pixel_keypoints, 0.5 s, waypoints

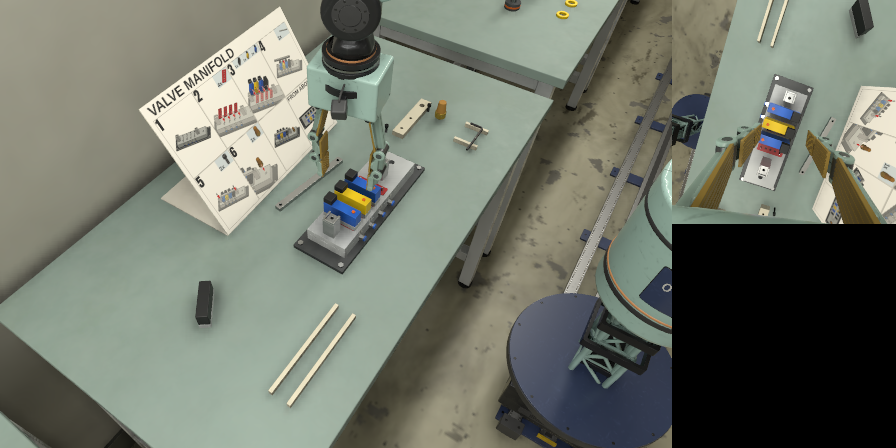R 22 -103 988, 0 62 78, -93 -30 23, 88. Camera 1733, 0 -63 -78

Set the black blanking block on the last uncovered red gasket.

R456399457488459486433483435
